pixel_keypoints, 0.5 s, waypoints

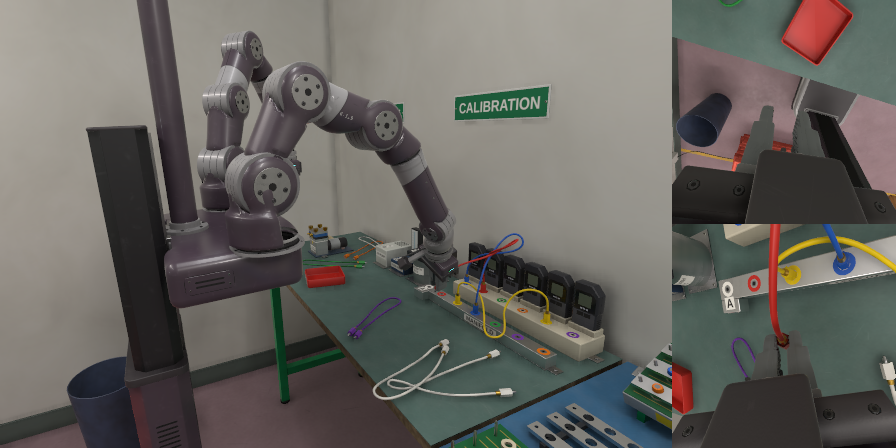R 268 154 1015, 19 69 70, 46 57 -69, 12. L -155 -91 1296, 5 97 25, 51 19 -84, 23. Base. Camera 533, -5 -97 -25

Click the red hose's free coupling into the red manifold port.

R575526592588565567594568574 L450404500456459500450457500 B500500500
